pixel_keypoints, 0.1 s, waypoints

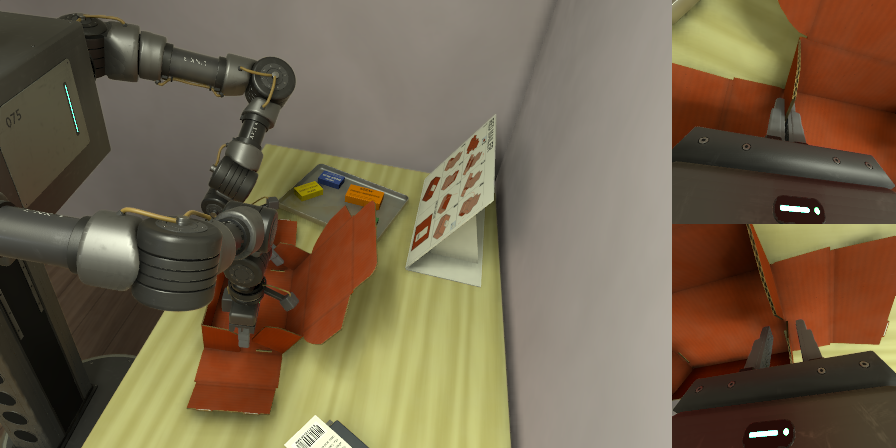R -182 221 1043, -13 76 64, -4 64 -77, 34. L -140 85 1251, 54 66 52, -4 64 -77, 2. Base. Camera 917, 8 -76 -64

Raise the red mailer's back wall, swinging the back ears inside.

R431609511437652510433683510 L412503501442554503442548499 B501500500
